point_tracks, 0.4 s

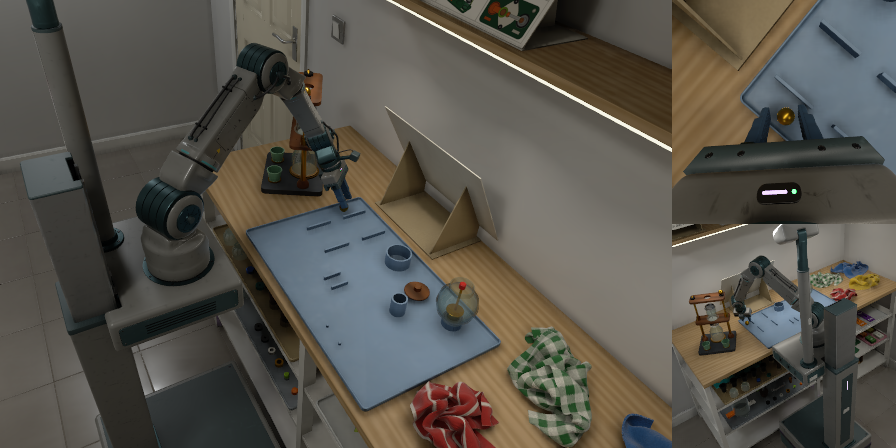R 30 -75 1654, 35 79 50, -26 59 -76, 39. Base. Camera 1024, 7 -78 -63
0: (331.0, 166.2, 1.594)
1: (347.1, 193.6, 1.676)
2: (342.4, 204.3, 1.631)
base: (0.000, 0.000, 0.000)

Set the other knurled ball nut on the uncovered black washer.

0: (330.5, 171.4, 1.606)
1: (346.4, 198.3, 1.688)
2: (341.8, 209.1, 1.643)
